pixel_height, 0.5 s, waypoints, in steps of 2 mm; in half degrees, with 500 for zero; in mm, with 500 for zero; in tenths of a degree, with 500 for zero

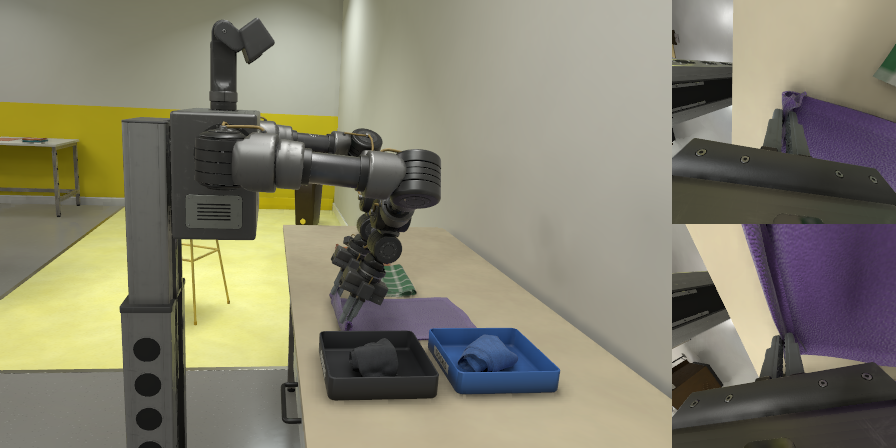R 49 527 1271, -41 91 -5, 91 41 9, 6. L 27 527 1470, -41 91 -4, 91 41 9, 7. Base. Camera 1385, 1 22 98, 100 -5 0

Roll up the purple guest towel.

R352322424496500540510 L342294424496499539509 B500500500
